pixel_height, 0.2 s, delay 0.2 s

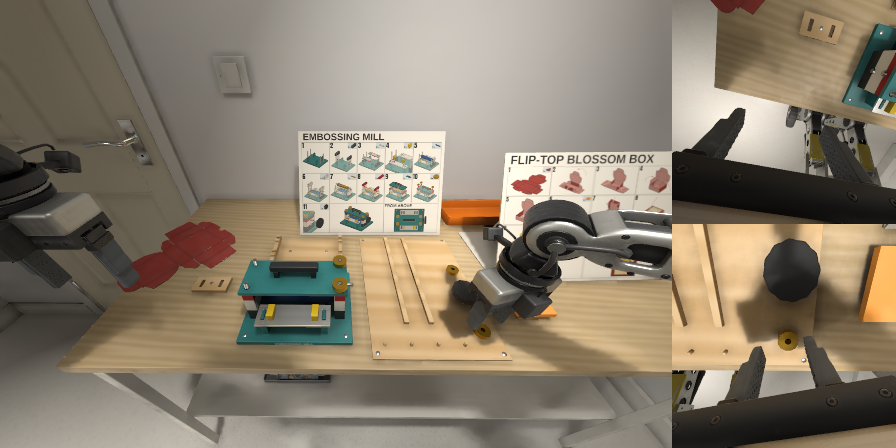R 277 386 222, 0 100 0, 97 0 23, 45. L -336 245 201, 0 100 0, 100 0 1, 87. Base. Head 0 37. Camera 436, 0 61 80, 100 0 0

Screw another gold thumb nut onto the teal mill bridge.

R489320046500497500500 L091276191 B500500500 E499500
